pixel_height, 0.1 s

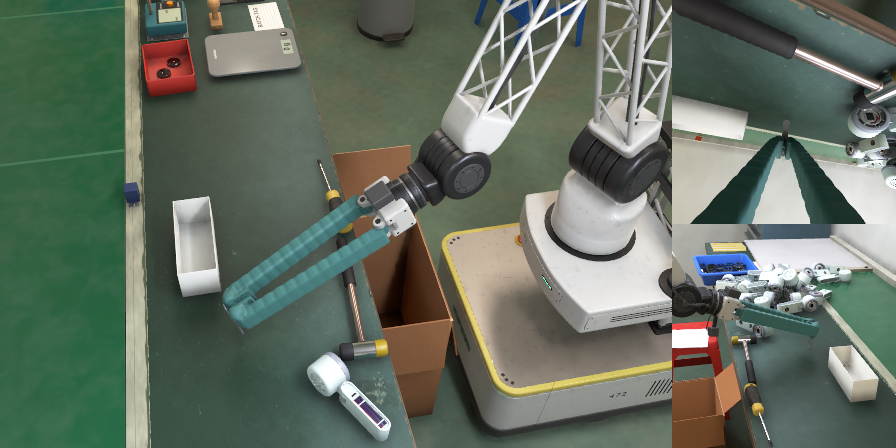R -144 951 688, -83 40 -40, 44 0 -90, 4. Camera 1034, 0 74 67, 100 -1 0

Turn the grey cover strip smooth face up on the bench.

R241307080493508516499
